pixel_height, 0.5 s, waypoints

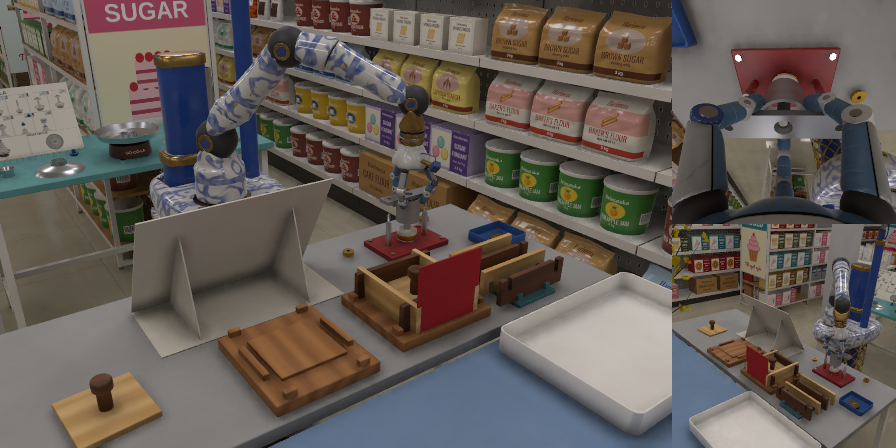R 180 568 1428, 0 100 4, -100 1 -5, 55, tips 0 -34 146, 28 17 146, -34 20 146. Base. Camera 700, 0 41 91, 100 1 0

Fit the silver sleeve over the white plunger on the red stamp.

R408203119500500500485t499506499i491499498m515491496 B500499500
